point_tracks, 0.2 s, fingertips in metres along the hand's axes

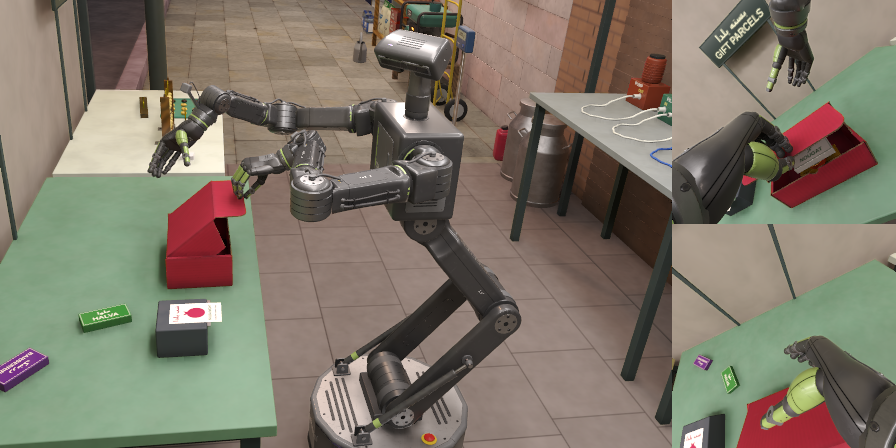R -438 -152 1795, -6 90 -44, -90 14 41, 96, tips 15 -10 124, 21 104 125, 4 105 126, -12 105 121, -27 100 105. L -245 -83 1811, -44 82 37, 88 32 34, 4, tips 15 -37 124, 21 -57 126, 4 -56 125, -13 -57 122, -28 -59 109. Base. Camera 964, 6 -89 -45
0: (175.8, 126.9, 1.848)
1: (186.3, 161.1, 1.771)
2: (151.0, 168.9, 1.819)
3 thumb: (0.015, -0.010, 0.124)
4 index: (0.021, 0.104, 0.125)
5 middle: (0.004, 0.105, 0.126)
6 ring: (-0.012, 0.105, 0.121)
7 little: (-0.027, 0.100, 0.105)
10: (260.6, 152.9, 1.767)
11: (246.6, 193.2, 1.816)
12: (238.2, 190.1, 1.807)
13 thumb: (0.015, -0.037, 0.124)
14 index: (0.021, -0.057, 0.126)
15 middle: (0.004, -0.056, 0.125)
16 ring: (-0.013, -0.057, 0.122)
17 little: (-0.028, -0.059, 0.109)
base: (0.000, 0.000, 0.000)

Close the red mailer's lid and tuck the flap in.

0: (167.6, 146.8, 1.839)
1: (182.5, 179.5, 1.763)
2: (147.3, 191.2, 1.808)
3 thumb: (0.015, -0.010, 0.123)
5 middle: (0.004, 0.105, 0.125)
7 little: (-0.028, 0.103, 0.103)
10: (260.5, 153.0, 1.767)
11: (246.4, 193.3, 1.816)
12: (238.1, 190.3, 1.808)
14 index: (0.021, -0.056, 0.125)
15 middle: (0.004, -0.057, 0.125)
